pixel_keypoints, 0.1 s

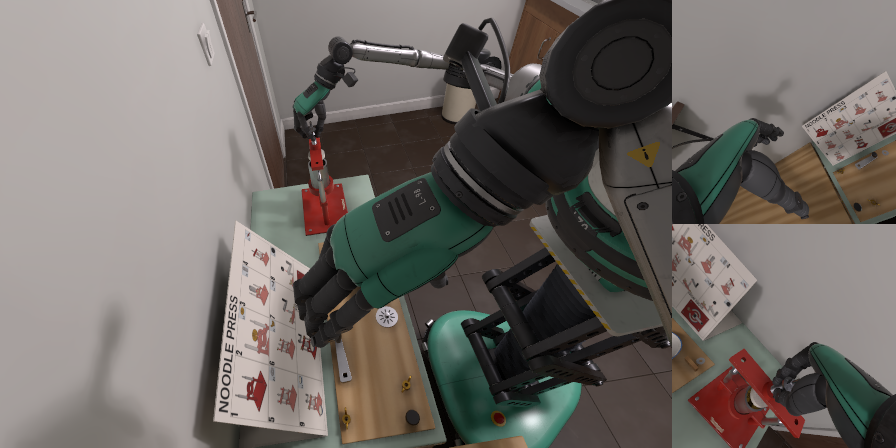R -62 -248 930, 9 65 75, -92 34 -19, 3, tips 15 37 124, 24 52 125, 7 58 126, -10 43 56, -22 42 51. L 38 61 309, 9 65 75, 98 -18 5, 96, tips 15 12 123, 21 -106 124, 4 -106 125, -13 -107 122, -28 -104 102. Base. Camera 837, -9 -65 -75

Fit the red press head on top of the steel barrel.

R469306500479365500474367502t501516494i498494497m499489495r500500500l501499501 L543458496602579497480614497 B500500500
